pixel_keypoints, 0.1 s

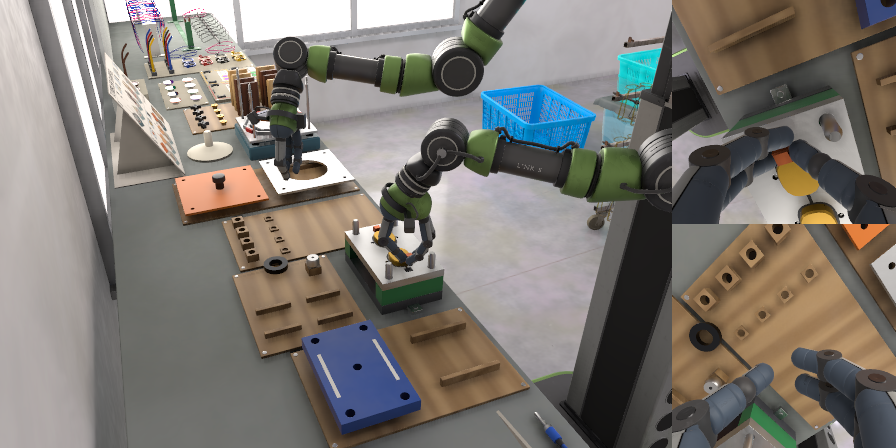R -105 -120 1298, 3 85 52, 26 -51 82, 15, tips 0 -17 146, 12 14 146, -12 15 146. L 136 58 1099, 12 83 54, -99 4 15, 2, tips 0 12 144, 12 -1 144, -12 -12 147. Base. Camera 737, -3 -85 -52

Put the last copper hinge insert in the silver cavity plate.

R448341500450422502454414498t500500500i500500500m500500500 L567470513566551512574551513t500496498i500500500m500506498 B500500500
